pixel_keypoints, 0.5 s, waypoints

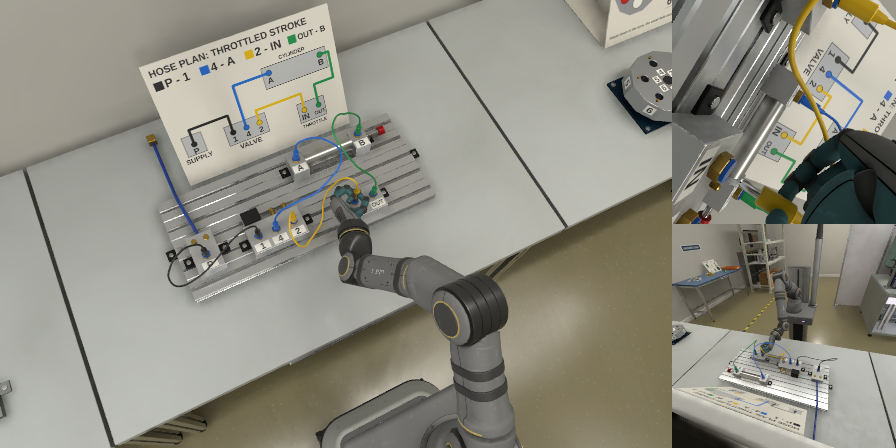R 48 -74 1219, 51 -60 61, -83 -53 17, 1, tips 14 29 90, 15 48 91, 6 38 53. Camera 2048, 4 -38 -92

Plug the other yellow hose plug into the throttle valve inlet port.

R492500508523452504518446503t502514493i503486491m500500500
